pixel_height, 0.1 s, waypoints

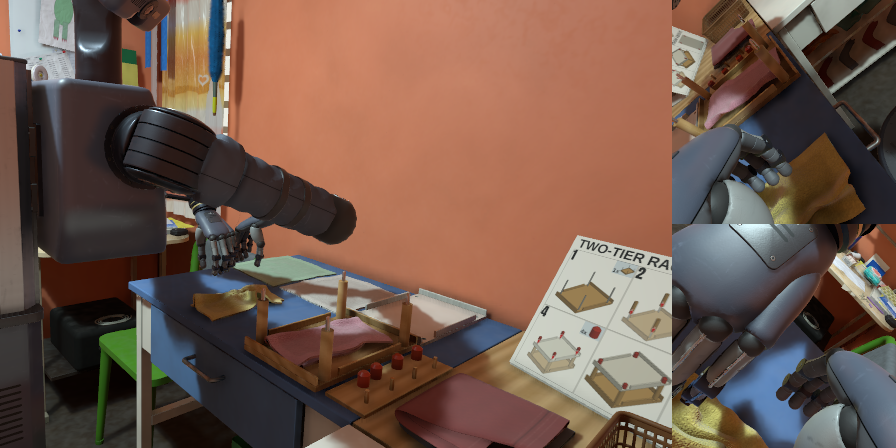R -207 332 1228, -1 100 1, -85 -2 53, 48, tips 15 16 124, 21 79 125, 4 79 125, -13 79 122, -28 81 109. L -284 334 1142, 1 100 0, -70 1 71, 49, tips 15 -15 124, 21 -79 125, 4 -79 125, -13 -79 122, -28 -81 109. Base. Camera 432, 1 18 98, 100 -7 0

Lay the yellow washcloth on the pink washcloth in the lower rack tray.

R253275058500476501498t500501500i500498500m500499500r500500500l500499500 L214284057500502500498t500499500i500502500m500502500l500500500 B500500500
